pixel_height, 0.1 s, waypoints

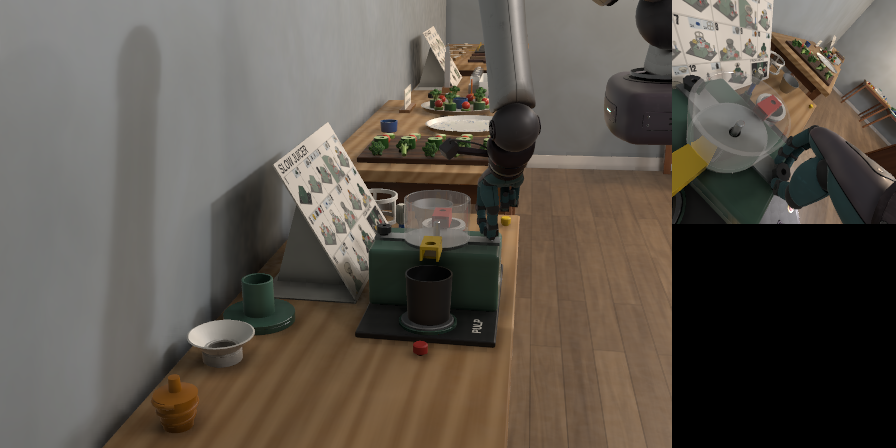R 264 456 1376, 0 100 0, 2 0 100, 18, tips 15 29 124, 24 60 125, 6 64 124, -10 43 55, -22 42 51. Base. Camera 603, -1 30 95, 100 3 0

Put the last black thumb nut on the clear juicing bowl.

R489228146500573500485t502523492i498490497m499489495r500500500l500500500 B500500500
